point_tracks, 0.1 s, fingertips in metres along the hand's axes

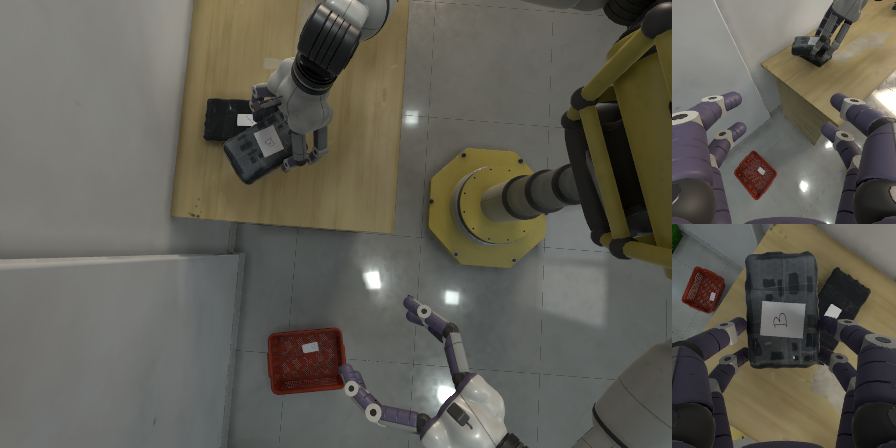R -134 -221 916, -37 26 89, -50 -86 5, 117, tips 29 -73 235, 29 69 235, -29 70 234, -29 -73 235. L 94 235 706, -63 -50 60, 71 -68 18, 148, tips 29 90 235, 29 -83 235, -29 -83 235, -29 83 235. Camera 1769, 1 -7 -100
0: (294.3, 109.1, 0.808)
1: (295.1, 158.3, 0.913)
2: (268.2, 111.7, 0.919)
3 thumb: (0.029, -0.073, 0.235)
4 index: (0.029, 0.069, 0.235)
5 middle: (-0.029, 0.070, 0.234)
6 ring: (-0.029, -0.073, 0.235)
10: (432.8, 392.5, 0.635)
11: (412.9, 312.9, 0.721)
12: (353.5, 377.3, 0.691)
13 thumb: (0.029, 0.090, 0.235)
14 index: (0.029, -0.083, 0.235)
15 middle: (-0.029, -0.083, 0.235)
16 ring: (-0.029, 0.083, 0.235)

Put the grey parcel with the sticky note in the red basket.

0: (304.8, 117.4, 0.808)
1: (308.0, 163.9, 0.911)
2: (277.2, 126.7, 0.917)
3 thumb: (0.029, -0.056, 0.234)
4 index: (0.029, 0.041, 0.232)
5 middle: (-0.029, 0.040, 0.232)
6 ring: (-0.029, -0.041, 0.232)
10: (416.7, 381.3, 0.637)
11: (407.2, 304.1, 0.733)
12: (339.8, 362.4, 0.701)
13 thumb: (0.029, 0.090, 0.234)
14 index: (0.029, -0.090, 0.235)
15 middle: (-0.029, -0.090, 0.235)
16 ring: (-0.029, 0.090, 0.235)
